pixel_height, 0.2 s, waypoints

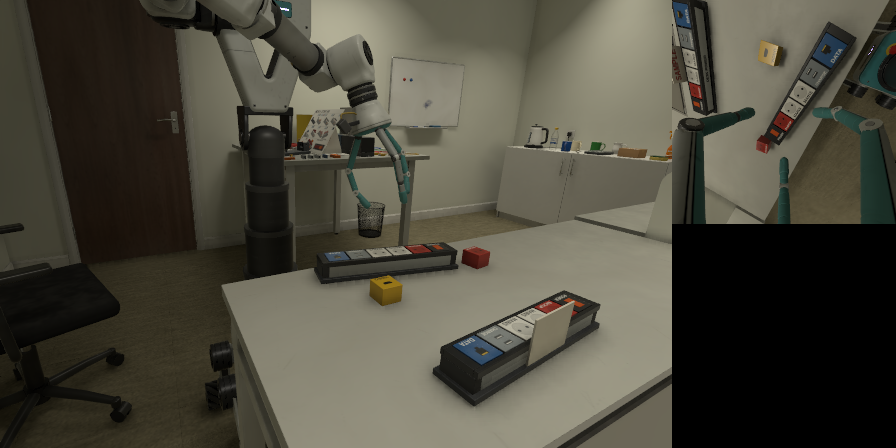R 125 165 744, 33 94 -9, -24 17 95, 99, tips 0 -57 199, 48 28 199, -48 28 199. Camera 337, 1 29 96, 100 -2 0

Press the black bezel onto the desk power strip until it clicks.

done
